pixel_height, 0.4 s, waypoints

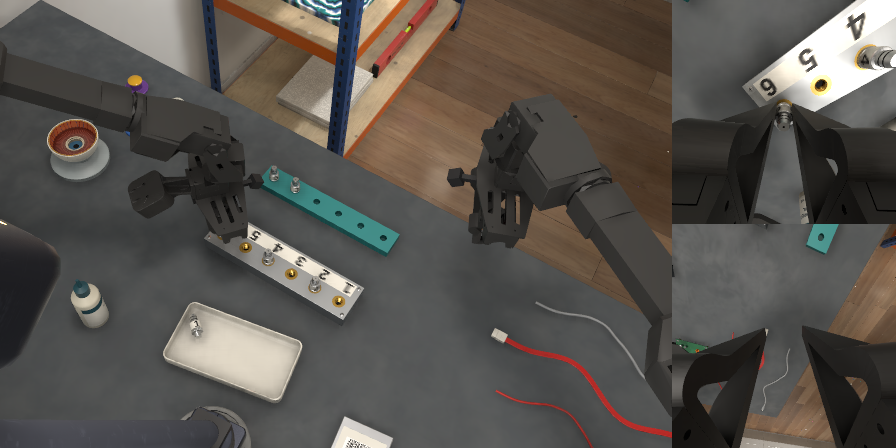R 235 695 458, 0 100 1, 14 -1 99, 33. L -101 840 535, -1 100 0, 37 0 -93, 14. Camera 882, 6 84 55, 100 -8 0

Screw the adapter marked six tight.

R480226187 L222226042501433500515
